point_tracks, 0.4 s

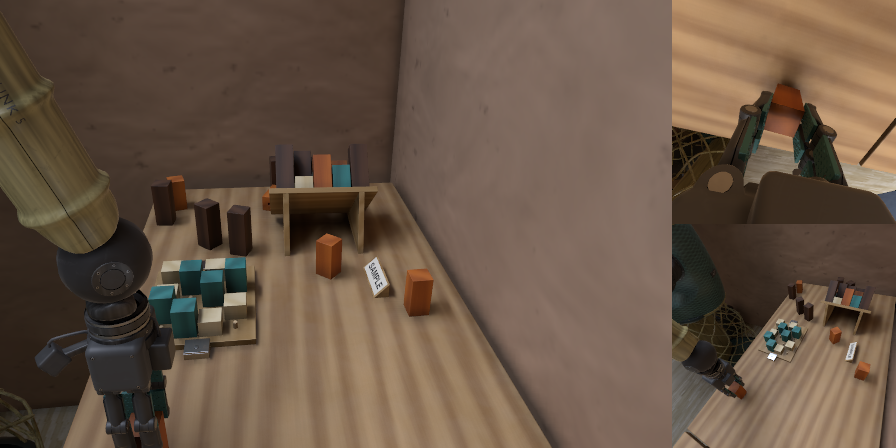R -233 238 627, -2 88 47, 11 47 -88, 37. Base. Camera 591, 3 -88 -47
0: (124.1, 344.0, 0.571)
1: (146.1, 402.9, 0.653)
2: (135.9, 441.3, 0.602)
base: (0.000, 0.000, 0.000)

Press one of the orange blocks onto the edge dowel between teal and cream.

0: (124.2, 337.6, 0.570)
1: (143.0, 409.1, 0.635)
2: (139.5, 422.3, 0.618)
